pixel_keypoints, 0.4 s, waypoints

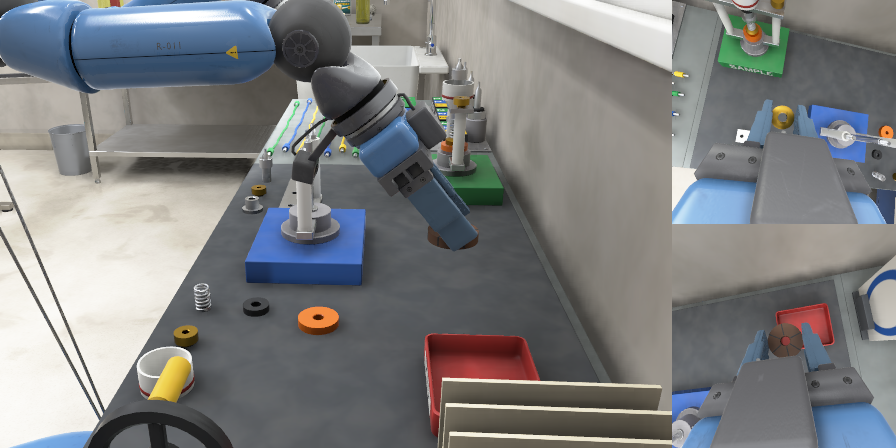R 117 -3 644, 63 73 27, -6 39 -92, 49. L -9 -248 1087, 63 73 26, -6 39 -92, 33. Base. Camera 1288, -1 -92 -39

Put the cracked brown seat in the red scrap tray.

R573397436646522436656565441 L446189500492280504495273496 B500500500
